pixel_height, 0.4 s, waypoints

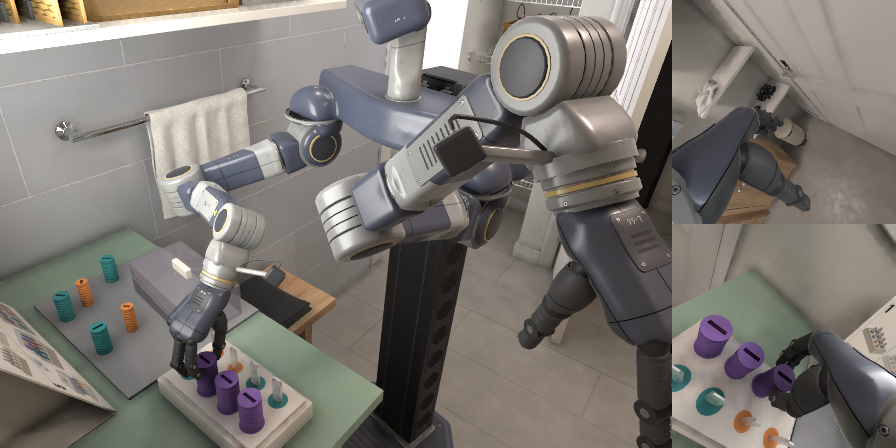R -202 624 576, -2 100 -1, -56 -1 -83, 31, tips 15 24 124, 23 70 125, 6 70 125, -10 43 56, -22 42 51. L 195 282 242, 1 100 0, -43 0 90, 96, tips 15 12 123, 21 -106 124, 4 -106 125, -13 -107 122, -28 -104 102. Base. Camera 736, 1 51 86, 100 -3 0

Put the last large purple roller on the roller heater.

R205364105499500499504t500497500i500502500m500502500r500500500l500499501 L587388455 B500500500
